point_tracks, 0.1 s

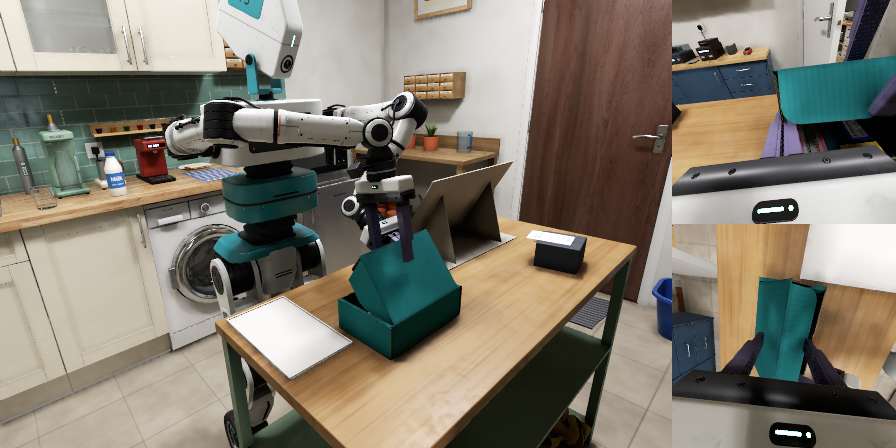R 124 65 838, 16 97 18, -63 -4 77, 74. L 217 99 922, 64 55 -54, -74 23 -64, 2. Base. Camera 504, -4 -95 -32
0: (384.0, 198.6, 0.816)
1: (408.6, 254.7, 0.802)
2: (376.3, 250.5, 0.874)
10: (389.6, 235.9, 0.987)
11: (422.5, 265.7, 0.915)
12: (427.9, 263.0, 0.929)
base: (0.000, 0.000, 0.000)

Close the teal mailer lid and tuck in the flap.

0: (383.6, 199.6, 0.815)
1: (408.6, 255.7, 0.800)
2: (376.3, 251.7, 0.873)
10: (389.4, 235.9, 0.985)
11: (422.9, 265.6, 0.915)
12: (427.7, 263.1, 0.928)
